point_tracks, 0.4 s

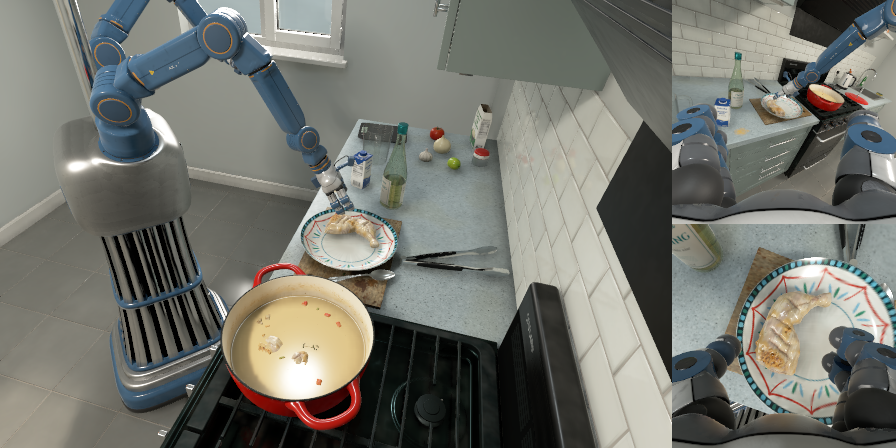R 21 -81 1203, 50 67 55, 5 61 -79, 79, tips 0 -52 116, 15 50 118, -15 50 117. L -283 -534 1399, 65 54 -53, -68 10 -73, 115, tips 0 72 116, 15 -71 117, -15 -71 117. Camera 1720, 5 -79 -61
0: (321.0, 165.4, 1.137)
1: (341.3, 186.6, 1.242)
2: (343.3, 205.4, 1.163)
3: (0.000, -0.052, 0.116)
4: (0.015, 0.050, 0.118)
5: (-0.015, 0.050, 0.117)
10: (234.6, 56.4, 1.463)
11: (235.8, 64.1, 1.350)
12: (268.3, 71.1, 1.448)
13: (0.000, 0.072, 0.116)
14: (0.015, -0.071, 0.117)
15: (-0.015, -0.071, 0.117)

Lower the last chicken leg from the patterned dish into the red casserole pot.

0: (333.7, 170.9, 1.172)
1: (348.6, 196.0, 1.275)
2: (346.5, 213.8, 1.192)
3: (0.000, -0.053, 0.116)
4: (0.015, 0.051, 0.117)
5: (-0.015, 0.051, 0.117)
10: (234.7, 56.4, 1.463)
11: (235.9, 64.1, 1.350)
12: (268.4, 71.1, 1.448)
